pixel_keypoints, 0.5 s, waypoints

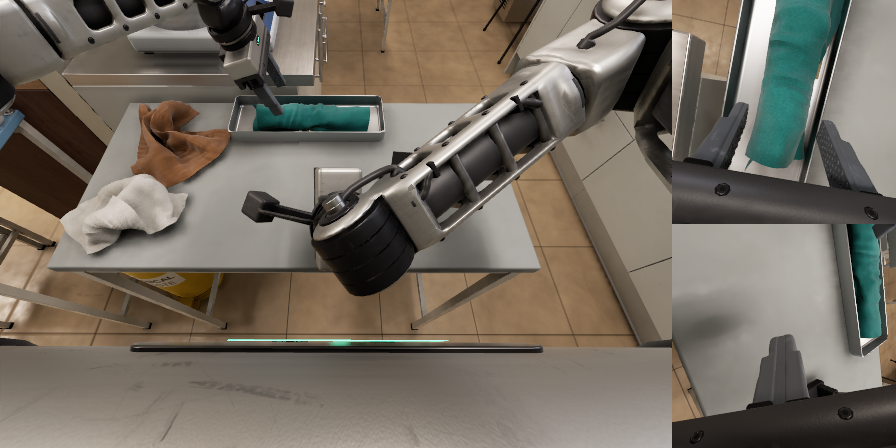R -17 -28 414, -18 -21 96, 1 -98 -21, 0. L -114 -252 546, 31 34 89, 0 94 -35, 62. Base. Head 0 62. Camera 1252, 0 -47 -88

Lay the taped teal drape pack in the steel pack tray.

R503494500488480500488460500 L429270640458363609460320611 B500500500 E501500
